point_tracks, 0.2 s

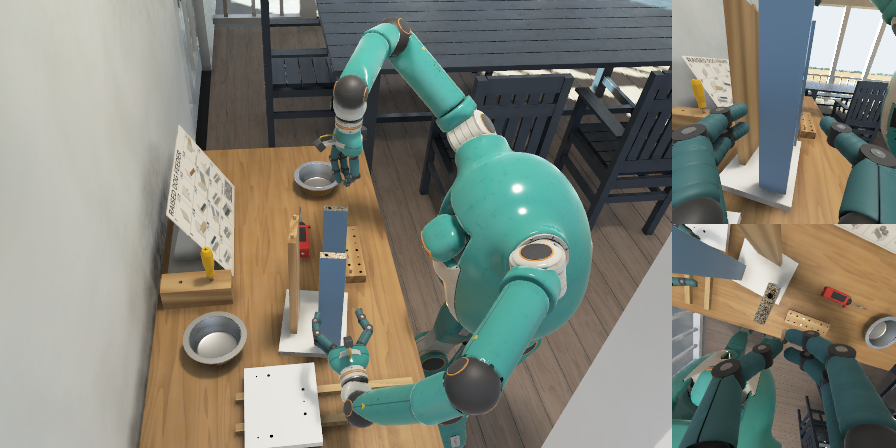R 22 -109 1376, -4 73 69, -48 -61 63, 1, tips 0 -10 146, 12 9 147, -12 7 146. L 7 219 1339, -19 -69 70, 98 -13 14, 80, tips 0 49 145, 12 -48 147, -12 -47 146. Base. Camera 1283, 4 -73 -68
0: (346.9, 135.8, 1.293)
1: (346.4, 179.9, 1.369)
2: (342.2, 175.0, 1.382)
3: (0.000, -0.010, 0.146)
4: (0.012, 0.009, 0.147)
5: (-0.012, 0.007, 0.146)
10: (348.6, 360.7, 1.255)
11: (358.6, 313.3, 1.346)
12: (316.8, 319.9, 1.331)
13: (0.000, 0.049, 0.145)
14: (0.012, -0.048, 0.147)
15: (-0.012, -0.047, 0.146)
base: (0.000, 0.000, 0.000)

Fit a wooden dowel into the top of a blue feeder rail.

0: (344.7, 140.5, 1.252)
1: (344.0, 185.7, 1.327)
2: (340.3, 180.5, 1.341)
3: (0.000, -0.009, 0.145)
4: (0.012, 0.008, 0.146)
10: (348.6, 360.8, 1.256)
11: (358.6, 313.4, 1.346)
12: (316.6, 320.1, 1.332)
13: (0.000, 0.050, 0.145)
15: (-0.012, -0.048, 0.146)
